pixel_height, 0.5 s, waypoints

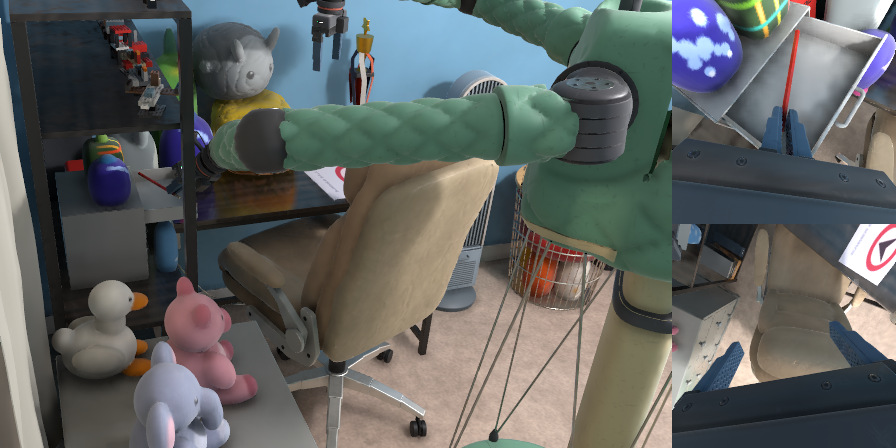R 16 536 1806, 0 100 0, 39 0 92, 110. L -351 850 1650, -68 68 28, 63 34 70, 7. Camera 1074, 4 49 87, 100 -7 0

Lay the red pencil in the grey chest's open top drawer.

R326059538 L167196186498515501493
